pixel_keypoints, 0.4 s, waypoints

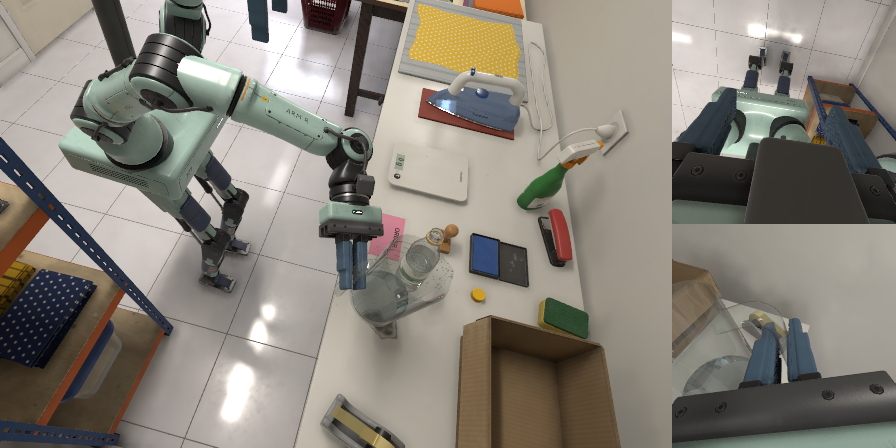R 26 91 575, 2 97 -25, -92 -8 -38, 13. L -117 -367 652, -10 54 84, -23 81 -54, 94. Camera 769, 10 -54 -84

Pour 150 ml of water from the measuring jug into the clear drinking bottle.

R518494597514593592503590612 L430107500
